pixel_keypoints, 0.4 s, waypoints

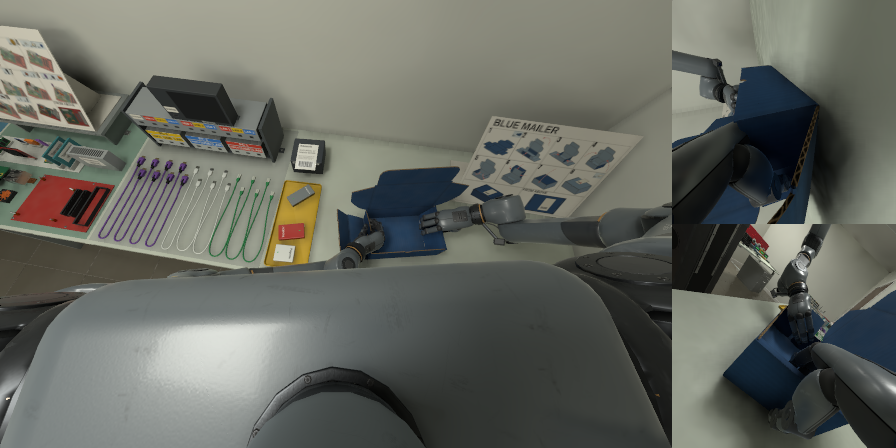R 339 23 785, -20 28 94, -98 -3 -20, 39, tips 17 24 124, 27 81 125, 6 79 125, -15 76 121. L 113 14 781, -3 -59 81, -100 6 0, 0, tips 12 -40 121, 24 -53 125, 6 -53 123, -13 -52 122. Base. Head -3 69. Camera 1568, 0 -37 -93

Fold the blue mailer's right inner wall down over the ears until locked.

R614492511602509505589509517t500505500i500499500m500500500r500499500 L535540516525506515534505515t510472487i498520491m500507497r501507497 B500500500
